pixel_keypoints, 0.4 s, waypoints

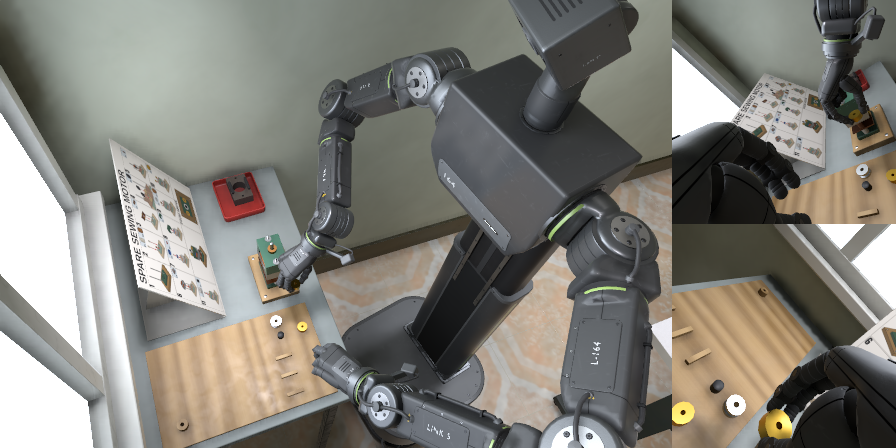R -94 139 1198, -8 56 83, -84 41 -36, 17, tips 12 24 104, 20 53 105, 6 54 105, -8 34 49, -18 33 44. L -12 268 980, -28 35 89, 66 74 -8, 19, tips 13 -23 105, 20 -55 106, 6 -55 105, -8 -34 55, -18 -33 50. Base. Camera 1220, 8 -55 -83

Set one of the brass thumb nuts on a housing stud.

R443486487448527486439533491t502515495i499492498m500493497r500501499l500501500 L512697500500721500485694500t500501500i500500500m500500500l500500500 B500500500
